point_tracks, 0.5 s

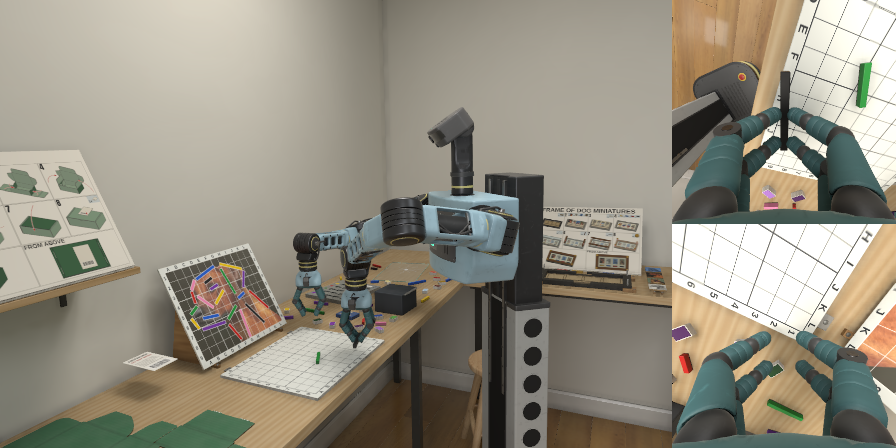R -84 280 1632, 4 99 12, -100 4 4, 25, tips 19 -21 131, 19 20 131, -19 21 131, -19 -21 131. L 62 308 1398, 5 99 15, -98 2 21, 5, tips 19 11 131, 19 -10 131, -19 -10 131, -19 11 131. Base. Camera 585, -4 -99 -15
0: (307.3, 273.0, 1.619)
1: (316.0, 309.1, 1.632)
2: (302.1, 309.5, 1.633)
3: (0.019, -0.021, 0.131)
4: (0.019, 0.020, 0.131)
5: (-0.019, 0.021, 0.131)
6: (-0.019, -0.021, 0.131)
10: (355.4, 292.0, 1.380)
11: (352.9, 333.7, 1.400)
12: (361.6, 334.0, 1.395)
13: (0.019, 0.011, 0.131)
14: (0.019, -0.010, 0.131)
15: (-0.019, -0.010, 0.131)
16: (-0.019, 0.011, 0.131)
base: (0.000, 0.000, 0.000)

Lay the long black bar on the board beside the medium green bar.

0: (306.5, 271.6, 1.642)
1: (315.4, 306.7, 1.659)
2: (301.8, 307.3, 1.661)
4: (0.019, 0.020, 0.132)
10: (349.3, 289.8, 1.404)
11: (349.0, 330.0, 1.430)
12: (353.1, 332.0, 1.413)
13: (0.019, 0.006, 0.129)
14: (0.019, -0.001, 0.127)
15: (-0.019, -0.002, 0.127)
16: (-0.019, 0.002, 0.127)
